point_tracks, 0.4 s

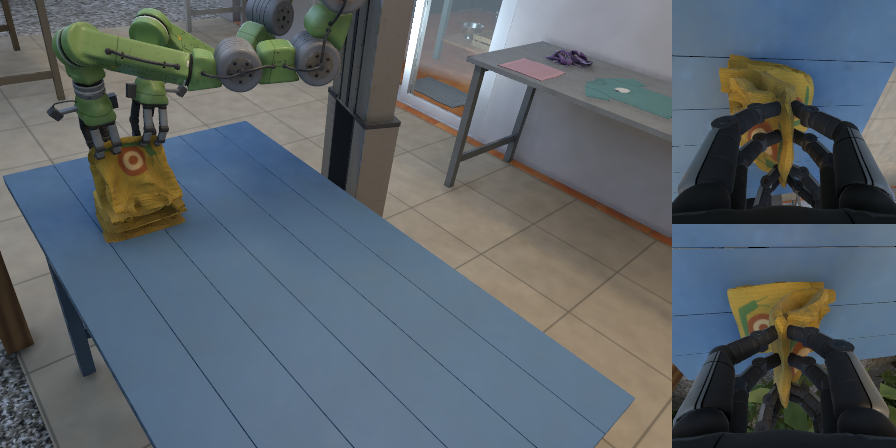R -453 -201 1223, -16 91 38, 66 38 -65, 3, tips 18 -11 144, 18 8 144, -18 9 144, -18 -10 144. L -532 -169 1161, -13 71 69, -63 -60 50, 6, tips 19 12 145, 18 -9 143, -18 -8 143, -18 12 146. Base. Camera 775, 10 -81 -58
0: (148.6, 89.6, 1.178)
1: (145.6, 138.5, 1.231)
2: (149.6, 141.1, 1.215)
3: (0.018, -0.011, 0.144)
4: (0.018, 0.008, 0.144)
5: (-0.018, 0.009, 0.144)
6: (-0.018, -0.010, 0.144)
10: (92.6, 103.9, 1.078)
11: (101.0, 146.7, 1.168)
12: (105.4, 152.5, 1.155)
13: (0.019, 0.012, 0.145)
14: (0.018, -0.009, 0.143)
15: (-0.018, -0.008, 0.143)
16: (-0.018, 0.012, 0.146)
base: (0.000, 0.000, 0.000)

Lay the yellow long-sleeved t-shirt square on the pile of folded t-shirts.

0: (146.6, 93.5, 1.193)
1: (144.4, 141.6, 1.247)
2: (147.8, 143.9, 1.234)
3: (0.018, 0.013, 0.130)
4: (0.018, -0.027, 0.121)
5: (-0.018, -0.027, 0.120)
6: (-0.018, 0.026, 0.120)
10: (91.0, 107.4, 1.096)
11: (100.3, 150.4, 1.183)
12: (103.7, 154.8, 1.173)
13: (0.018, -0.015, 0.129)
14: (0.018, 0.024, 0.121)
15: (-0.018, 0.024, 0.122)
16: (-0.018, -0.026, 0.120)
